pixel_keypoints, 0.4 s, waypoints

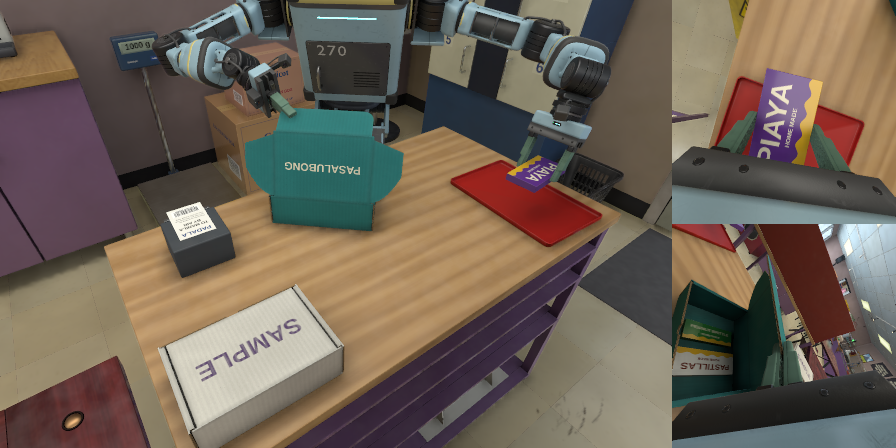R -102 -246 913, 62 67 -41, -5 -48 -87, 2. L 468 -127 944, -26 87 42, -63 -49 61, 73. Base. Camera 624, 0 -78 -63

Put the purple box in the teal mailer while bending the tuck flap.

R429330552455353515455344528 L692338513654404504689423515 B500500500
